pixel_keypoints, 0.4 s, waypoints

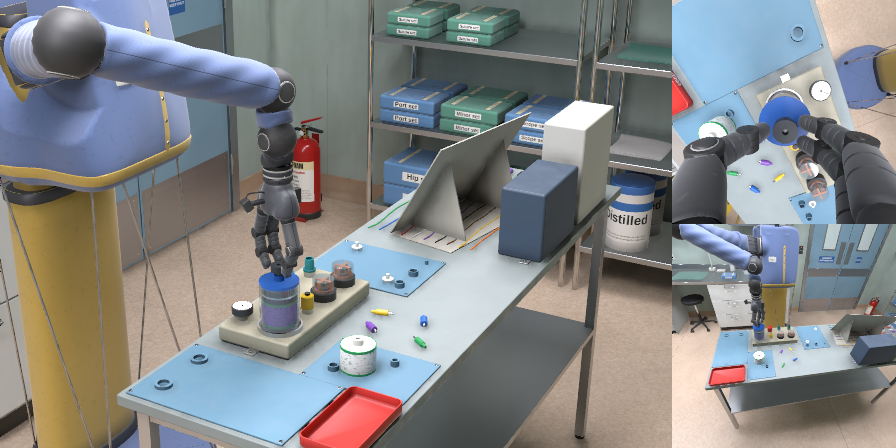R -115 77 2180, 0 92 38, -53 -32 79, 36, tips 0 -30 176, 15 28 178, -15 28 178. Base. Camera 1052, 0 -92 -38

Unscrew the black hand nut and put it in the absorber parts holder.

R441474500438565497446547503t500501500i500500500m500500500 B500500500
